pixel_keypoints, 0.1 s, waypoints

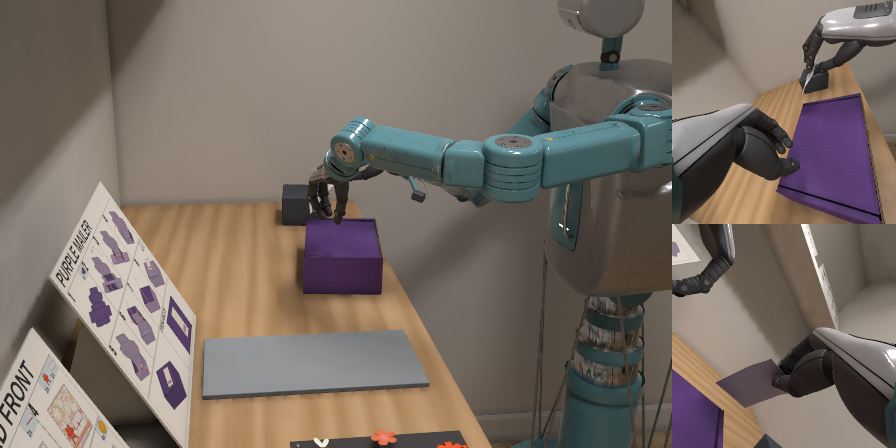R 11 -110 1692, -80 42 42, -56 -78 -28, 0, tips 15 41 124, 20 51 125, 4 53 125. L -8 -19 1525, 7 86 51, 64 35 -68, 18, tips 15 -30 125, 21 -63 125, 4 -64 125. Base. Camera 627, 2 -95 -32

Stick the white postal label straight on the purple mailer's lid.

R553402457509447458504436458t501509497i500492497m501497498 L490400509498491497487480503t500499500i500500500m500500500 B500500500
